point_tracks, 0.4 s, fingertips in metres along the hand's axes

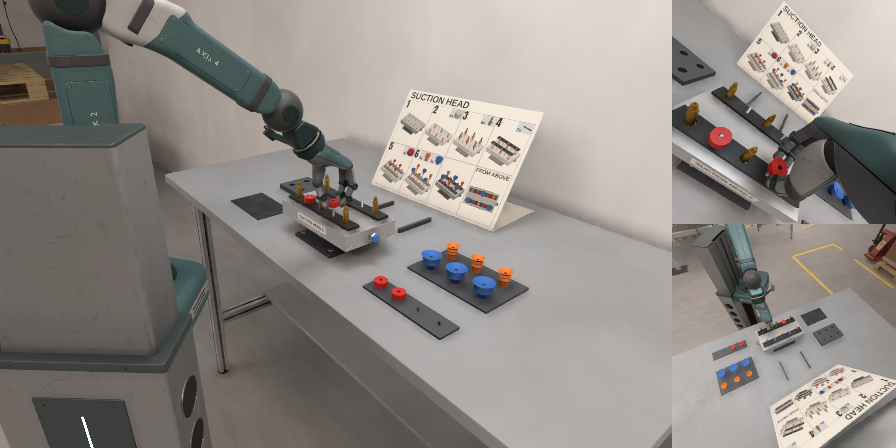R -6 -49 1016, 0 90 43, 86 -22 46, 20, tips 15 29 124, 24 64 126, 6 63 125. Base. Camera 511, -1 -90 -43
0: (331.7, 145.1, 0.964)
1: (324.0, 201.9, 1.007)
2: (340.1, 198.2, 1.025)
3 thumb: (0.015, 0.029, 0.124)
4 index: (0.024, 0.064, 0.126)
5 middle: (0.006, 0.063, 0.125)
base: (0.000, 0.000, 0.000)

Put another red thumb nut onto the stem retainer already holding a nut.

0: (331.8, 149.1, 0.967)
1: (327.0, 204.8, 1.013)
2: (337.1, 202.4, 1.025)
3 thumb: (0.015, 0.042, 0.120)
4 index: (0.023, 0.056, 0.123)
5 middle: (0.006, 0.059, 0.123)
